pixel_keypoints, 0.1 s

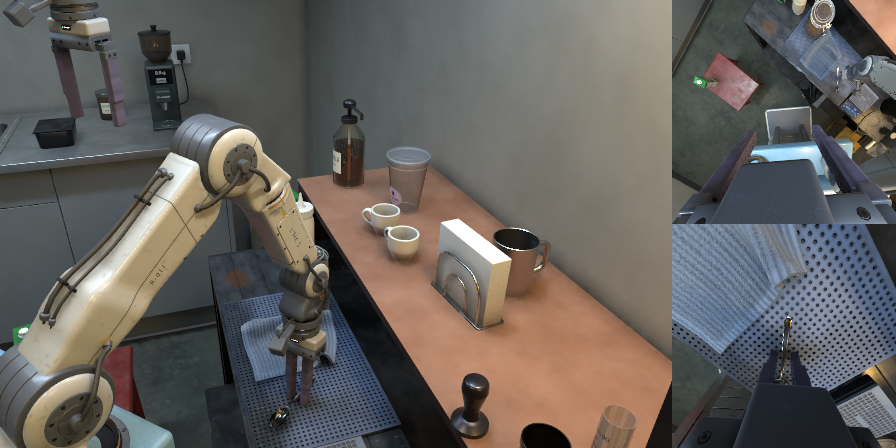R -69 310 991, -7 93 37, 87 24 -43, 18. L -364 -168 830, 0 88 48, 89 22 -40, 80. Camera 1619, 0 -88 -48

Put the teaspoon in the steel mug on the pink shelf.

R465669501453746500470758500 L245211500
